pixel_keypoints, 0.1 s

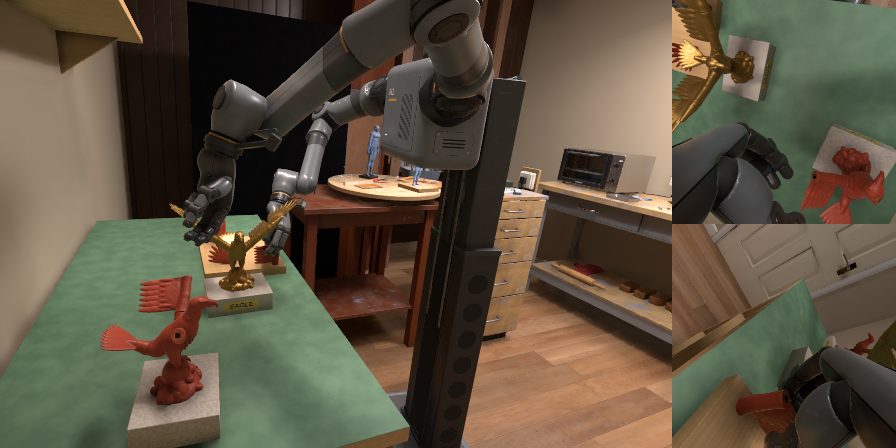R -196 74 1111, -48 87 8, 39 29 -88, 24, tips 17 26 123, 25 66 125, 6 67 124, -13 40 67. L -237 7 636, -36 76 -54, 14 -53 -84, 35, tips 17 -21 123, 26 -73 124, 6 -72 124, -13 -40 67. Base. Camera 476, 7 -96 -29

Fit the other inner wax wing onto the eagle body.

R452485501432535498434541505t500503500i500496500m500496500r500500499 L395431500t500500500i500500500m500500500r500500500 B500500500
